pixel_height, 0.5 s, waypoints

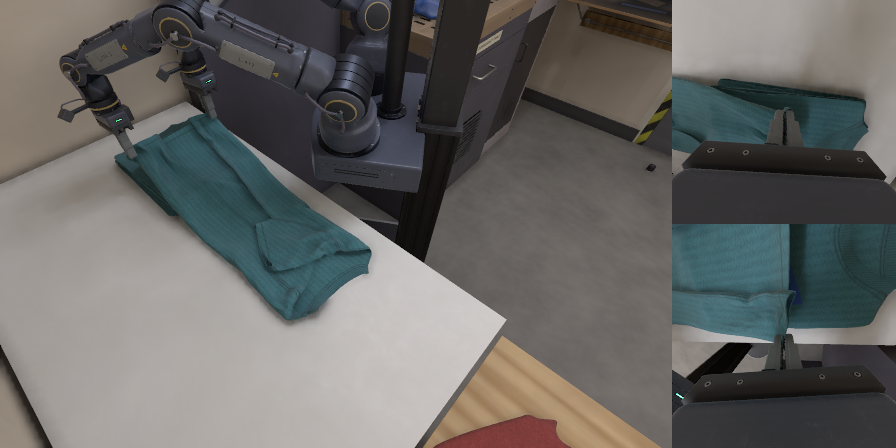R -363 642 994, 13 99 -11, -72 17 67, 4. L -535 643 814, 13 98 -12, -72 18 68, 3. Base. Camera 756, 0 75 66, 100 0 0

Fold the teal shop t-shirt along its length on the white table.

R210119114499491500497 L131163113499491500498 B506507457
